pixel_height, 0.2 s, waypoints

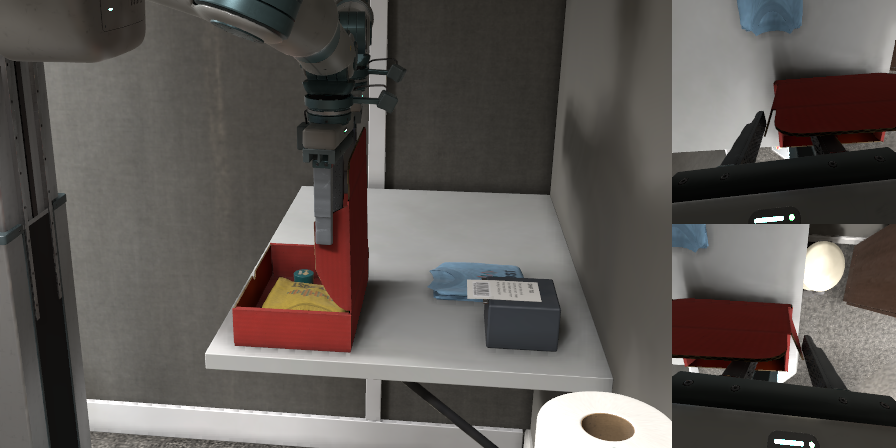R -10 435 1225, 0 100 0, -22 0 -98, 60. L 22 435 1475, 0 100 0, -5 0 -100, 60. Base. Camera 634, 0 33 94, 100 0 0

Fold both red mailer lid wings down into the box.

R329228198499500498520 L347180198500500497520 B500500500
